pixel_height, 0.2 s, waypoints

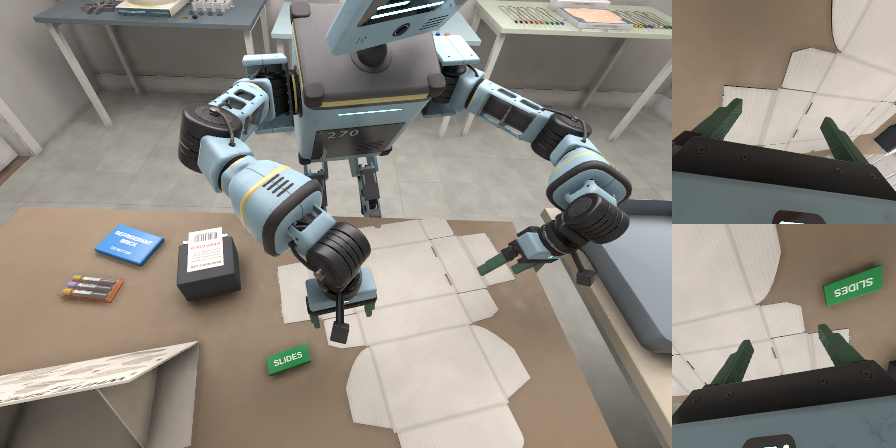R 29 573 263, 7 100 2, -97 7 -21, 91. L 393 597 390, -39 92 7, -89 -36 -27, 110. Base. Camera 667, 2 76 65, 100 -3 0

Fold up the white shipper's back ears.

R342314094499500500500 L497275075497503486500 B500500500
